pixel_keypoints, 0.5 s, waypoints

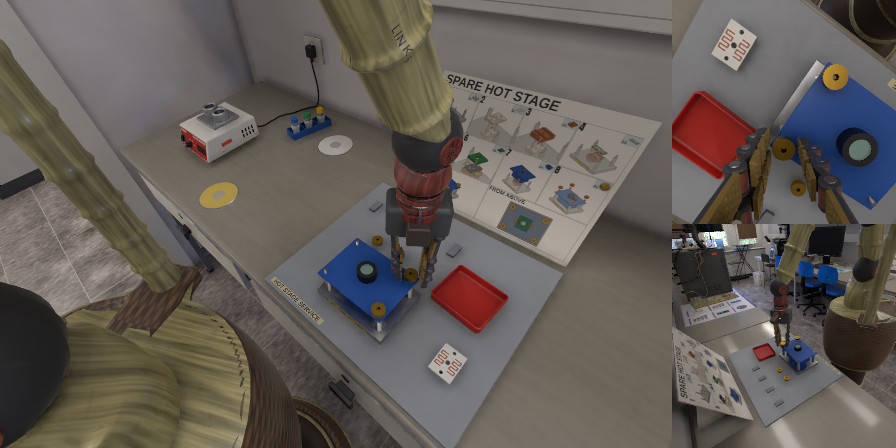R 135 84 592, 10 68 73, -99 -3 17, 31. Base. Camera 615, -10 -68 -73

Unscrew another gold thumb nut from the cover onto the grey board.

R578502500585569503562568497 B500500500
